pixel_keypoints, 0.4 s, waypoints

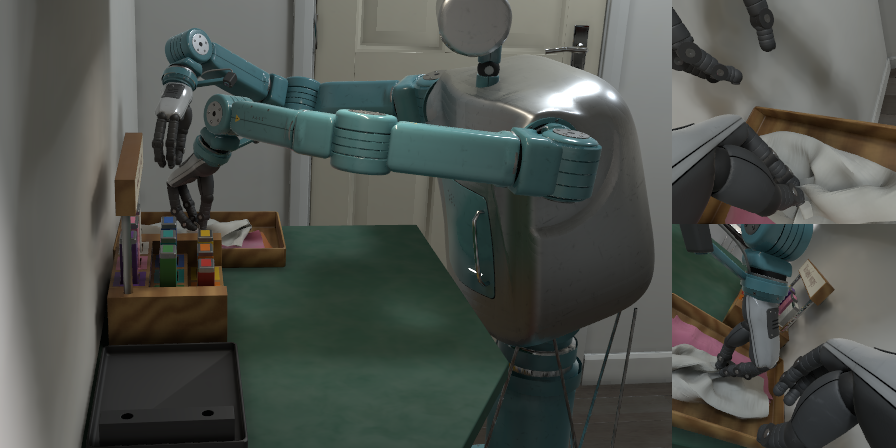R -295 -118 1812, -6 98 19, -20 17 -96, 33, tips 15 23 125, 21 70 125, 4 71 125. L -246 0 1758, 9 96 27, 91 3 -41, 0, tips 15 -37 125, 18 -49 125, 4 -45 125. Base. Camera 1416, 4 -95 -32

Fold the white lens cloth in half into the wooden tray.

R339302500343399501331405499t501499500i500500500m500500500 L345402502359502502349501501t503475490i502514495m500505497 B500500500
